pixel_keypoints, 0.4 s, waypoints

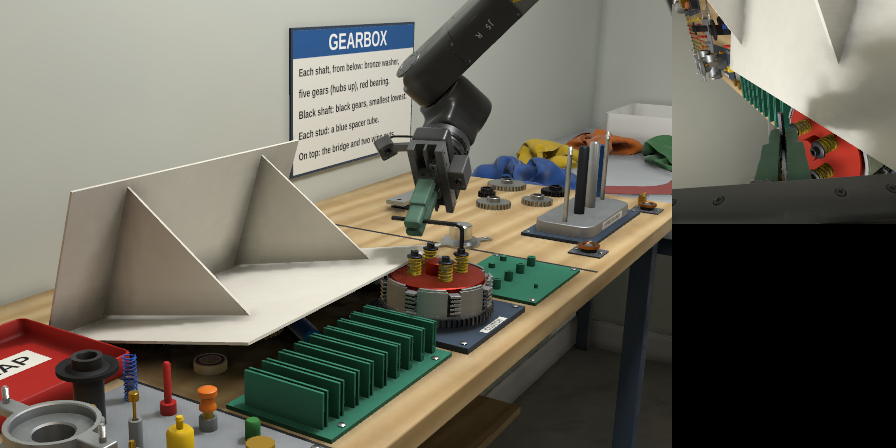R 99 -2 1118, -32 72 -62, 22 69 69, 4. Base. Camera 394, 1 -97 -26

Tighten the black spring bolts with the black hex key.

R615399502579486509583502506 B500500500
